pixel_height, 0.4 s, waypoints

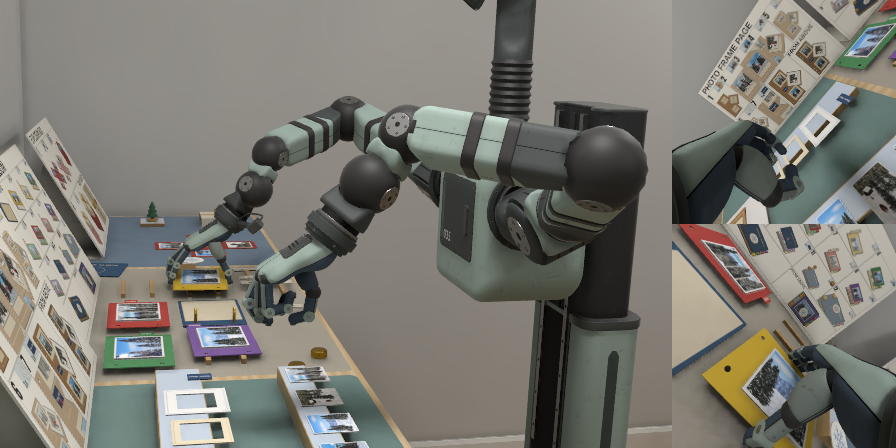R -242 450 1686, -2 100 2, -99 -2 -17, 81, tips 13 -14 101, 17 94 101, 3 94 103, -11 94 100. L -54 334 1048, -1 100 0, 98 1 22, 9, tips 15 -24 91, 15 -55 92, 5 -37 62, -8 -34 55. Base. Camera 469, 1 19 98, 100 -3 0

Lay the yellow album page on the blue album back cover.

R200267045500499500500t499518504i500489503m500496501r500496502 L280326134500500500499t500500500i500500500m500500500r500500500 B500500500
